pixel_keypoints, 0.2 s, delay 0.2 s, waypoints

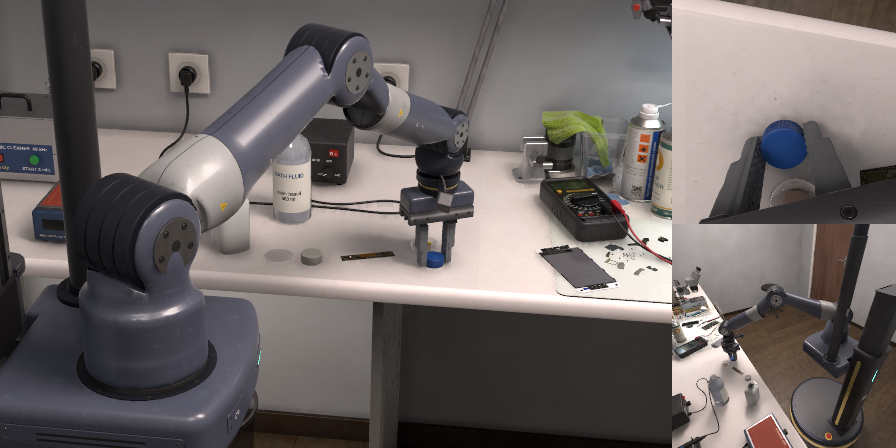R 161 52 1840, -1 90 44, -95 14 -29, 32. Camera 862, 1 -90 -44

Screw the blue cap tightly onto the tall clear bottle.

R600447500602544497591547502
